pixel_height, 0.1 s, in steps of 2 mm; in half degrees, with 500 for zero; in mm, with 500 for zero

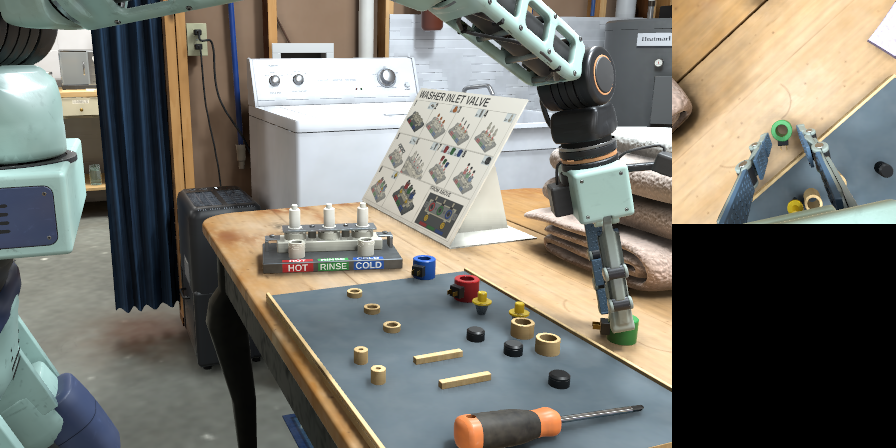R 341 305 775, 24 97 -3, -12 0 -99, 46. Camera 1112, 0 25 97, 100 0 0

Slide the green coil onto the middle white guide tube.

R613315396500500500500
